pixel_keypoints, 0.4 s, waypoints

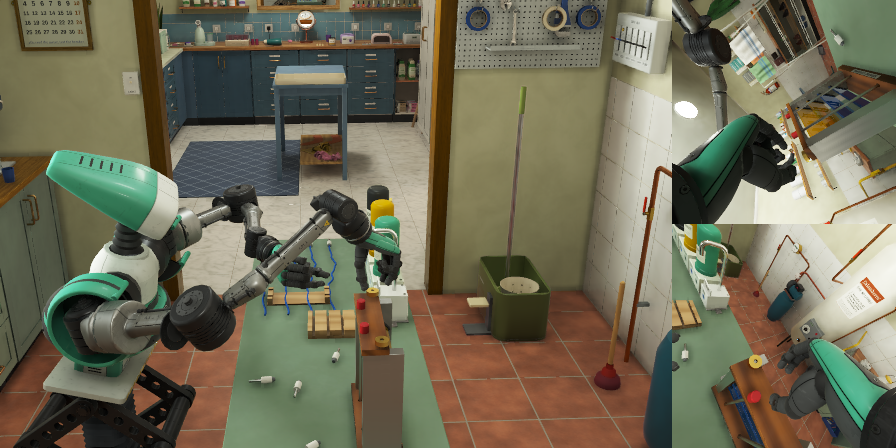R 83 121 1498, 0 93 36, 82 -21 53, 39, tips 15 19 124, 24 74 125, 6 74 125, -10 40 66, -22 39 59. L -33 126 1622, 97 16 -18, 22 -35 91, 15, tips 14 -26 124, 15 -69 125, 6 -43 74, -10 -40 66, -21 -39 60. Base. Camera 984, -1 -93 -37

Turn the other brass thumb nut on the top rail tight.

R537495526528580520545564531t499500500i500500500m500500500r500500500l500500500 L435567499486577498483584502t500499500i500500500m500500500r500499500l500500500 B500499500
